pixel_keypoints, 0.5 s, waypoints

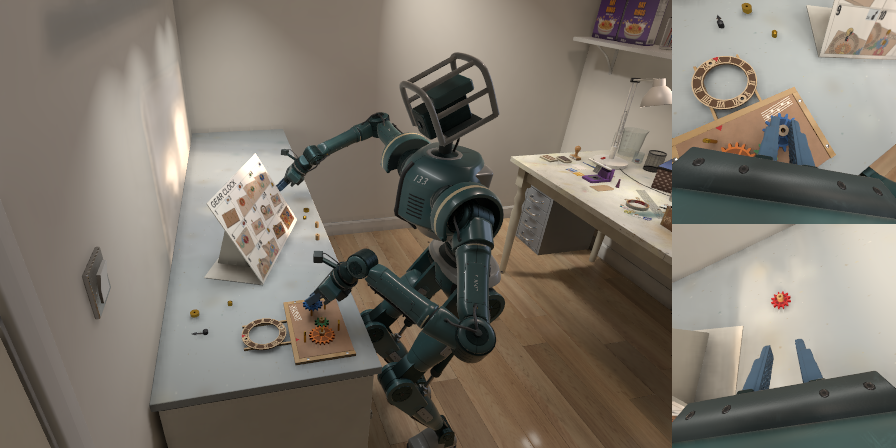R -237 -139 1800, -71 60 36, 3 -48 87, 32. L -63 201 1209, -61 51 61, 43 -43 79, 14. Base. Camera 836, 2 -87 -49

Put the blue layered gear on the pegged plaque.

R433420505412453505415445505 L503581500478606496474612504
